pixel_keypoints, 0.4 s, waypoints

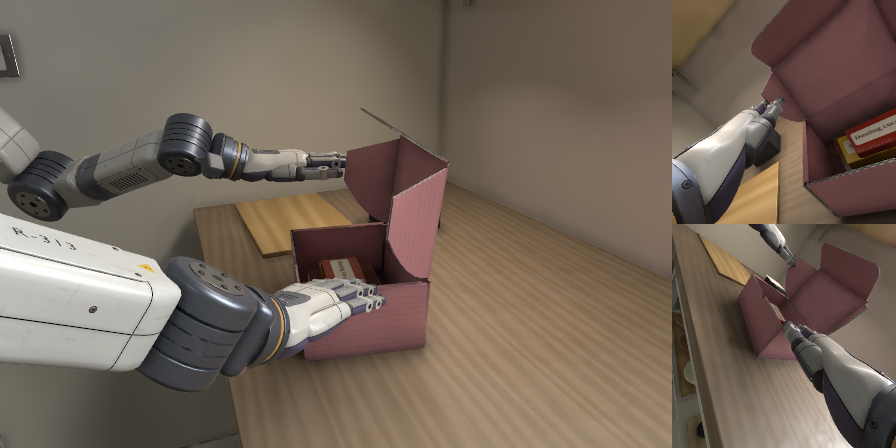R -25 150 538, 22 77 60, 43 -63 65, 29, tips 56 104 74, 27 143 98, 3 153 102, -18 145 97, -40 123 85. L -33 -23 807, 50 76 41, -81 58 -8, 30, tips 55 -104 74, 27 -146 95, 5 -153 102, -17 -145 97, -40 -123 85. Base. Camera 1181, -4 -94 -33

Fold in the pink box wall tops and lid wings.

R445574509463718506478684489i496488510m507479518r500500500l501500500 L447376596472472588494451583t499500500i503502502m500500500r500500500 B500501500
